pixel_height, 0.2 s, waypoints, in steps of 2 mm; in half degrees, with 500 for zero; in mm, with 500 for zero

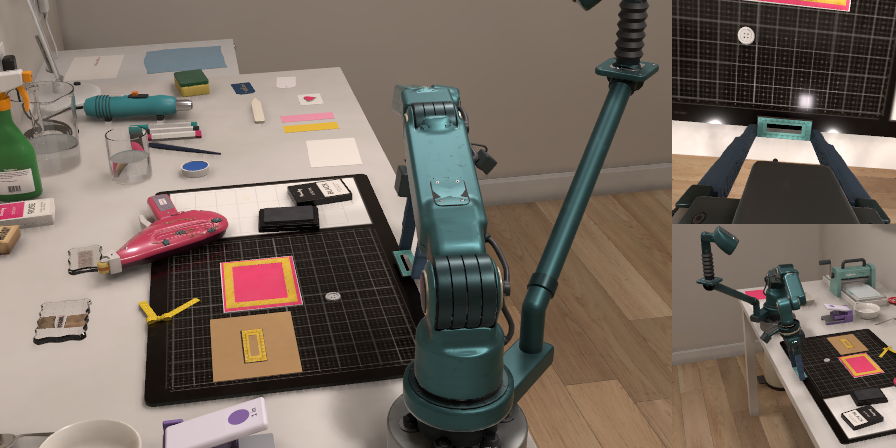R 89 656 1188, -17 99 -2, -14 0 99, 74. Camera 1442, -1 45 89, 100 3 0

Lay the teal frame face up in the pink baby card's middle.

R364256396500500498491
